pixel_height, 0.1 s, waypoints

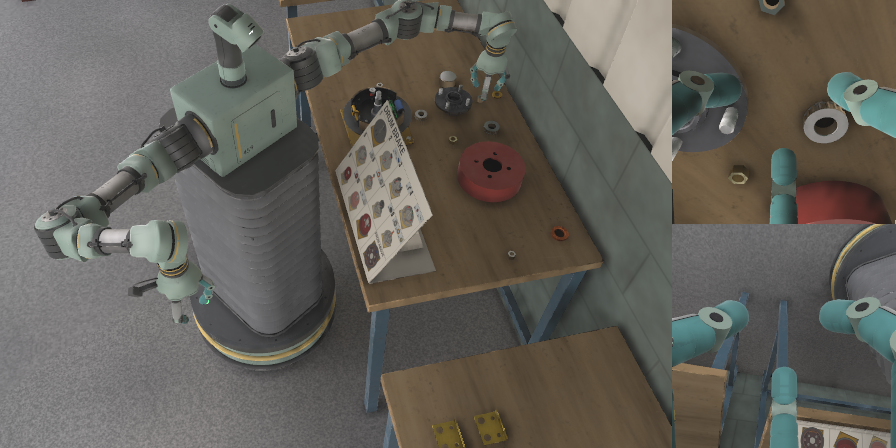R -326 1245 727, 0 100 0, 8 0 100, 50, tips 0 -33 147, 29 16 147, -29 17 147. L 482 1417 1628, 0 100 0, 97 0 22, 59, tips 0 38 147, 32 -19 147, -33 -19 146. Base. Camera 1518, 0 80 61, 100 0 0

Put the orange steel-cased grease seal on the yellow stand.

R186305272500501499501t500499500i500500500m501500500 L484087102499500499501t500500500i501500500m500500500 B526491422
